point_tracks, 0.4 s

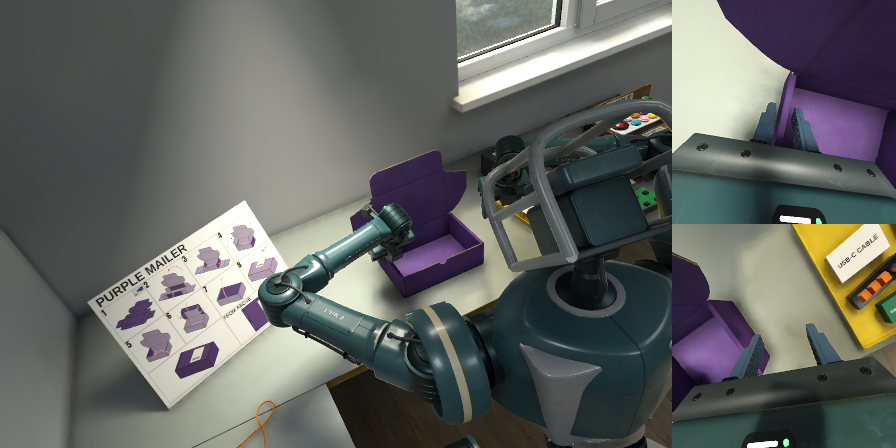R 418 -34 1194, 16 59 79, 98 -16 -7, 60. L 129 85 1206, 0 44 90, 91 -38 18, 23. Base. Camera 1698, -19 -77 -61
0: (504.2, 178.7, 1.099)
1: (482.3, 212.5, 1.197)
2: (513.8, 207.3, 1.191)
10: (389.3, 236.5, 1.098)
11: (392.1, 252.4, 1.210)
12: (377.2, 259.0, 1.202)
base: (0.000, 0.000, 0.000)

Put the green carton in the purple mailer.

0: (548.4, 170.7, 1.112)
1: (527.4, 203.7, 1.214)
2: (560.4, 210.5, 1.174)
10: (357.6, 224.8, 1.056)
11: (367.5, 248.6, 1.157)
12: (361.8, 253.8, 1.151)
